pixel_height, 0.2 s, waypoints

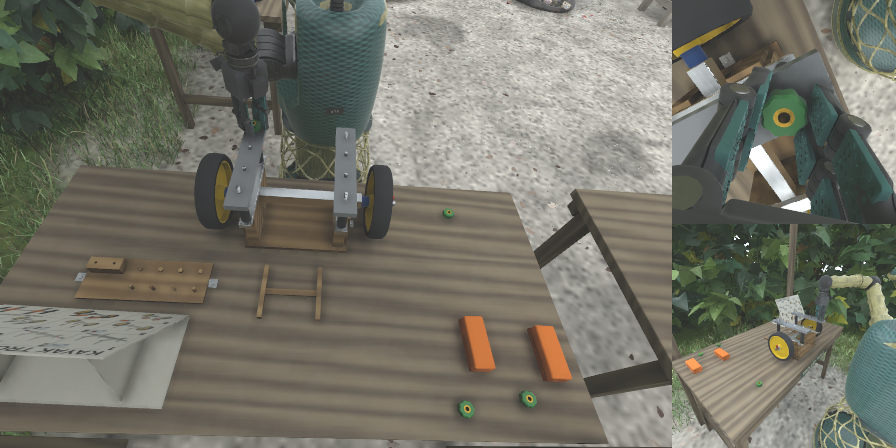R -165 504 646, -1 100 1, 71 0 71, 30. Base. Camera 768, 6 82 57, 100 -8 0

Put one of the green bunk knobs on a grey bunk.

R252122264500553501488 B500500500
